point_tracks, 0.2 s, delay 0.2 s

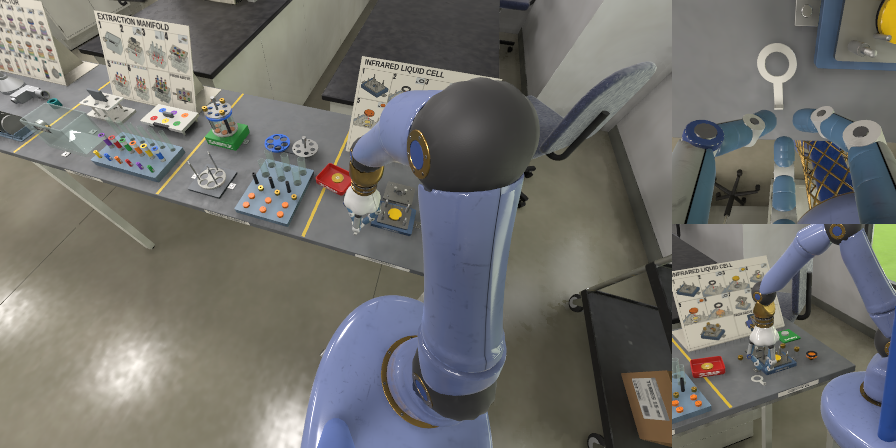R 65 -6 751, 0 54 84, 69 61 -39, 17, tips 0 -16 146, 15 8 146, -14 8 147. Base. Camera 702, 0 -53 -85
0: (361.9, 193.8, 0.650)
1: (353.6, 216.8, 0.758)
2: (363.1, 224.7, 0.744)
3: (0.000, -0.016, 0.146)
4: (0.015, 0.008, 0.146)
5: (-0.014, 0.008, 0.147)
base: (0.000, 0.000, 0.000)

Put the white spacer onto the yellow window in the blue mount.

0: (357.9, 201.5, 0.671)
1: (351.0, 223.3, 0.778)
2: (358.8, 230.4, 0.765)
3: (0.000, -0.015, 0.146)
4: (0.014, 0.009, 0.146)
5: (-0.013, 0.007, 0.146)
